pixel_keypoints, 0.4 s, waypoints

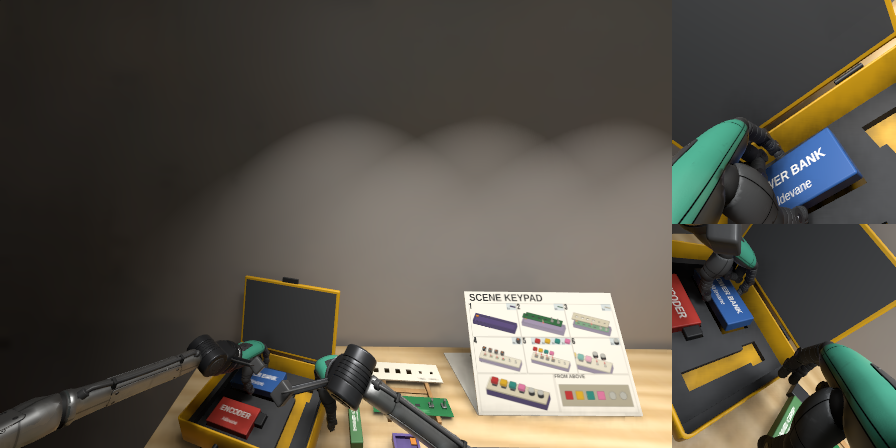R -20 379 475, -1 96 28, -26 -28 93, 65, tips 15 7 124, 23 87 126, 6 87 125, -10 40 66, -22 40 59. L -211 417 612, 6 94 33, -26 33 -91, 35, tips 15 -12 125, 15 -80 125, 6 -45 63, -10 -43 56, -22 -42 51. Base. Camera 1423, 1 -96 -28

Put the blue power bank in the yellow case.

R490698499495801492486734505t500501500i500500500m500500500r500500499l501500500 L413677501417737513426716491t501486499i501513499m500500500r500500500l500500500 B500500500
